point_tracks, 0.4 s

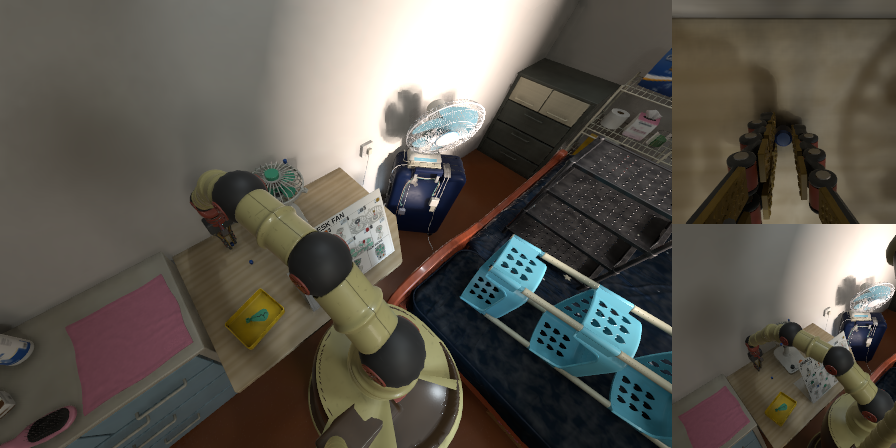R -448 76 1098, 0 58 82, 76 -53 38, 14. Base. Camera 965, 1 -58 -82
0: (219.5, 224.8, 1.000)
1: (226.1, 243.2, 1.092)
2: (233.3, 238.7, 1.105)
base: (0.000, 0.000, 0.000)

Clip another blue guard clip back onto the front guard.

0: (216.9, 220.6, 0.976)
1: (225.3, 238.7, 1.071)
2: (229.7, 236.1, 1.078)
